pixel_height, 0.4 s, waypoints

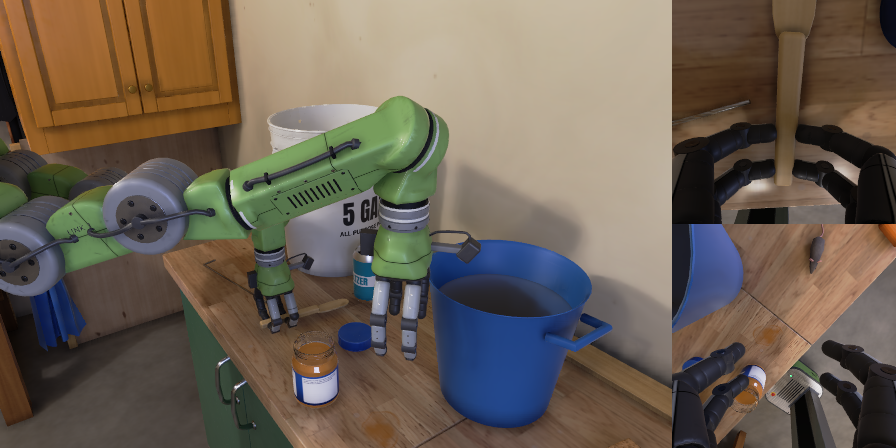R 73 399 566, 0 100 0, -29 0 -96, 74, tips 18 -45 146, 18 45 146, -18 45 146, -18 -45 146. L -143 619 899, 1 100 0, 46 -1 -89, 13, tips 18 16 130, 18 -13 130, -18 -14 130, -18 15 130. Camera 634, -1 40 92, 100 3 0

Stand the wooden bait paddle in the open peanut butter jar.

R401326235500500500501t500499500i500500500m500500500r500499500 L287314044502465481487t500492496i500514493m500514492r500486493
